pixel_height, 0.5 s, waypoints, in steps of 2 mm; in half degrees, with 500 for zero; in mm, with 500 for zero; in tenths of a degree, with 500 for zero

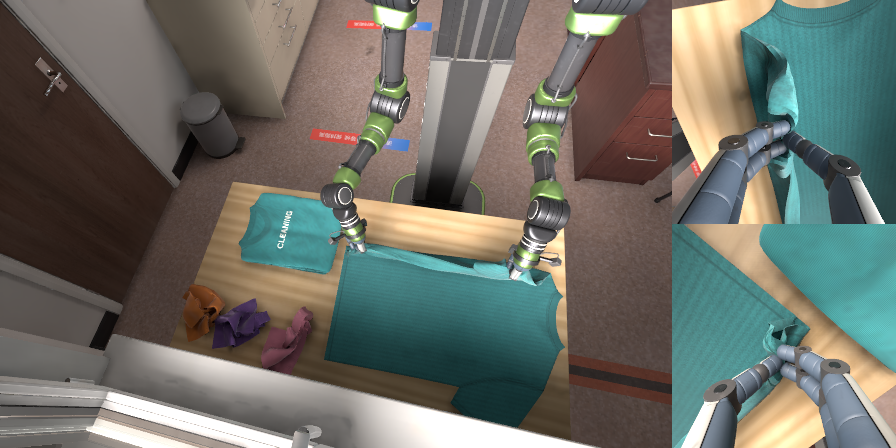R -68 1172 504, 0 100 0, -54 0 84, 0, tips 0 -10 145, 12 1 145, -12 2 147. L 393 1113 380, 0 100 0, -43 0 -90, 0, tips 0 7 145, 12 -2 146, -12 -3 146. Base. Camera 2022, -10 89 44, 99 11 0

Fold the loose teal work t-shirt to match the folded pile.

R355251417500500500500t500530481i500480487m500475485 L508287436500500500500t500471481i500524485m500523486 B500500500
